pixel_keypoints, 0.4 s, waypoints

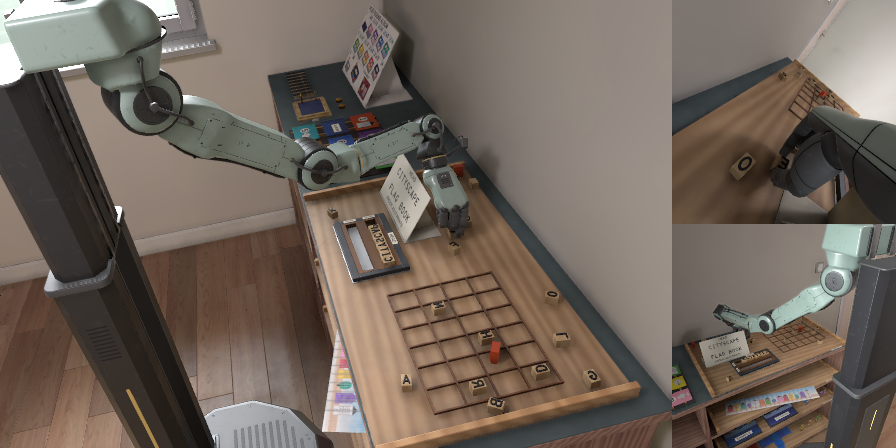R 304 10 1508, 12 80 59, 24 55 -80, 10, tips 19 36 148, 21 78 150, 8 52 81, -13 49 72. Base. Camera 1802, -12 -80 -58

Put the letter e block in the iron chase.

R616434492614490490617497495t501510497i501490498m500500495r500501496 B500500500
